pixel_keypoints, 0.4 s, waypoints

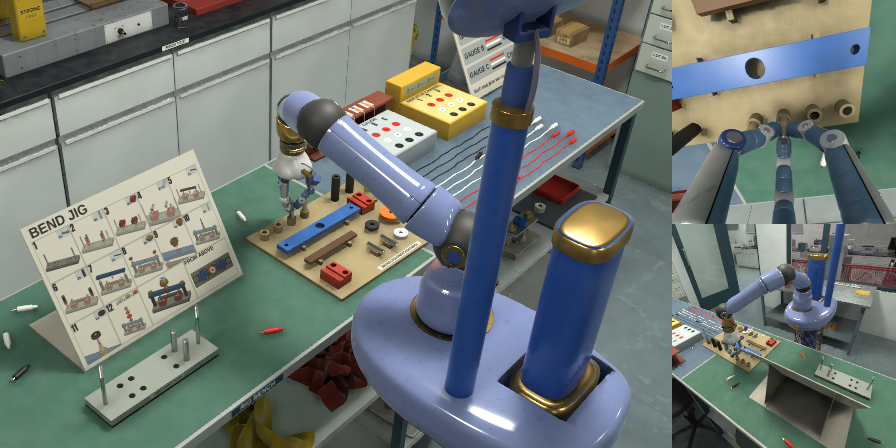R -106 -49 2046, -4 81 59, -99 4 -13, 8, tips 0 -12 147, 10 6 147, -11 6 147. Base. Camera 1218, 5 -81 -58

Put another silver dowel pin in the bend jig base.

R456389491459454491451454492t500507497i491496495m510495495 B500500500
